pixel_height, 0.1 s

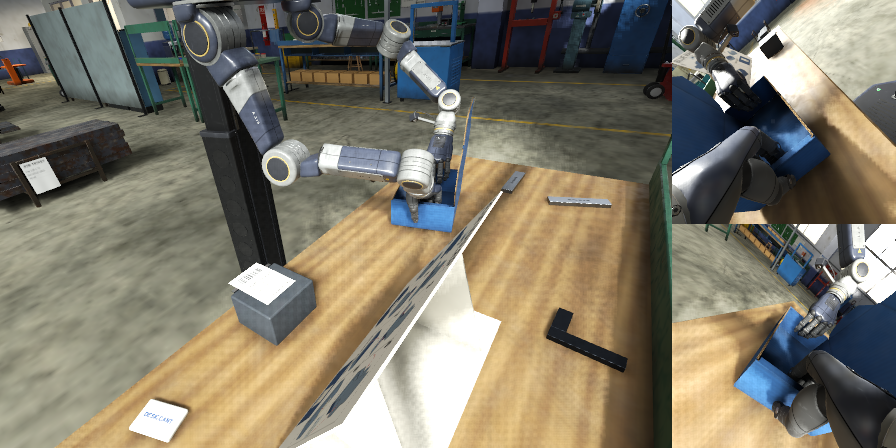R 177 481 787, 5 99 11, 37 -12 92, 3, tips 16 33 122, 19 51 124, 4 51 124, -12 60 120, -28 53 109. L 267 482 1003, 1 100 2, 45 -3 89, 3, tips 16 -36 124, 22 -55 126, 5 -54 126, -13 -53 121, -27 -51 109. Base. Camera 521, -4 53 85, 100 8 0

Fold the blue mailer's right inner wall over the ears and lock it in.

R416214040500501500497t503527489i499478491m501489496r500499500l501497499 L431179036500499500497t502465483i497518492m500511495r502506498l501501500 B500500500
